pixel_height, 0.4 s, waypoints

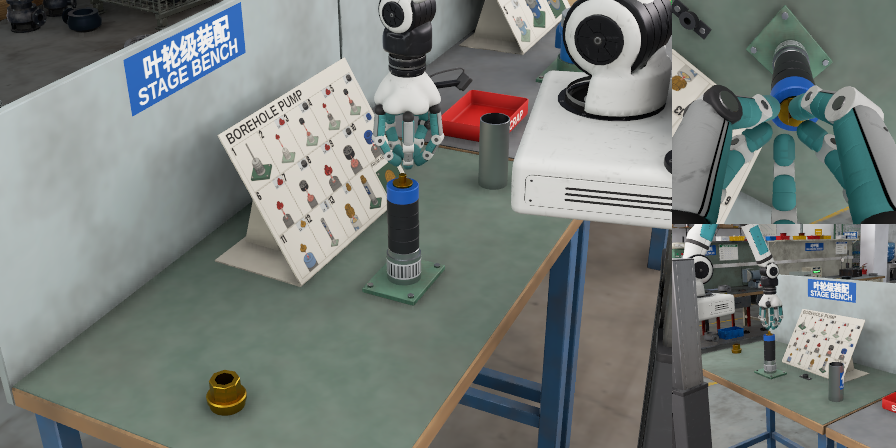R 86 713 1491, -1 100 0, -61 -1 -79, 21, tips 0 -19 147, 18 -5 146, 11 15 146, -11 15 147, -17 -5 146. Base. Camera 951, -2 49 87, 100 5 0

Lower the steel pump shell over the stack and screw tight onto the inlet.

R430131242500499499530t500484500i517494500m509514500r490514500l483494500 B500500500
